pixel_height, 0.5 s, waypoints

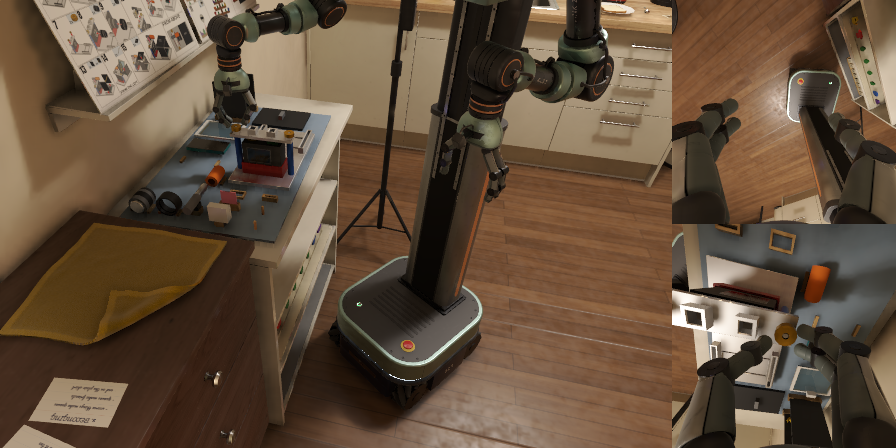R -259 615 1193, 0 100 0, -100 0 -7, 25, tips 0 -22 145, 12 22 147, -12 19 146. L 281 535 802, 0 100 0, -66 0 75, 100, tips 0 60 146, 12 -58 147, -12 -58 147. Base. Camera 789, 2 63 77, 100 -2 0

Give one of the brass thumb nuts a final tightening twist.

R235119174500471500502t500500500i500499500m500503501 L467179254500500500501t500499500i500500500m500500500 B500500500
